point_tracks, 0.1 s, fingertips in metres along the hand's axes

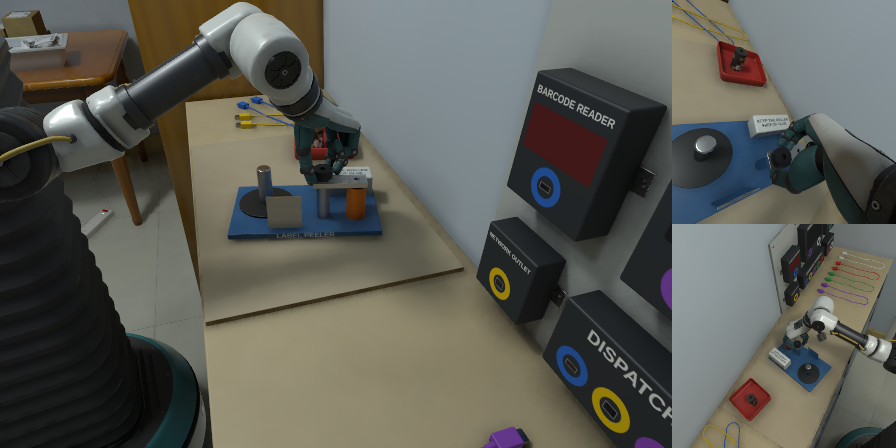R -21 -85 685, 0 82 58, 63 -44 63, 35, tips 15 22 124, 23 72 126, 6 72 126, -10 40 66, -21 39 60. Base. Camera 443, 1 -81 -59
0: (320.2, 94.0, 0.616)
1: (309.7, 175.7, 0.668)
2: (332.5, 163.0, 0.702)
3 thumb: (0.015, 0.022, 0.124)
4 index: (0.023, 0.072, 0.126)
5 middle: (0.006, 0.072, 0.126)
6 ring: (-0.010, 0.040, 0.066)
7 little: (-0.021, 0.039, 0.060)
base: (0.000, 0.000, 0.000)

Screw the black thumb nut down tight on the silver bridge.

0: (320.9, 94.3, 0.614)
1: (317.7, 177.7, 0.663)
2: (325.1, 161.4, 0.706)
3 thumb: (0.014, 0.021, 0.124)
6 ring: (-0.010, 0.040, 0.065)
